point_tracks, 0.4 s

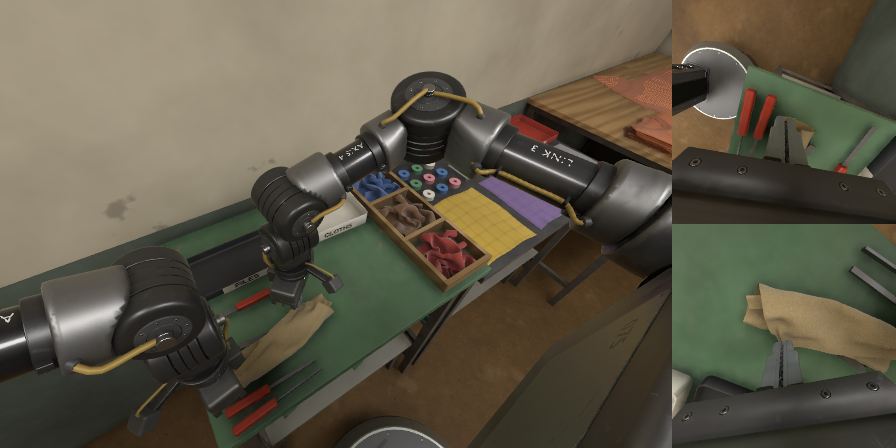R -84 160 634, -4 67 74, -26 71 -66, 2. L -183 270 500, -4 67 74, -65 -58 49, 2. Base. Camera 615, 5 -67 -74
0: (291.6, 266.7, 0.545)
1: (296.9, 294.6, 0.641)
2: (293.3, 303.7, 0.626)
10: (204.4, 362.0, 0.411)
11: (221.3, 380.4, 0.505)
12: (227.6, 391.5, 0.494)
base: (0.000, 0.000, 0.000)

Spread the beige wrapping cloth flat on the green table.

0: (299.7, 263.7, 0.523)
1: (304.2, 293.6, 0.618)
2: (300.6, 302.7, 0.604)
10: (202.2, 355.1, 0.405)
11: (219.4, 374.8, 0.500)
12: (225.9, 386.7, 0.488)
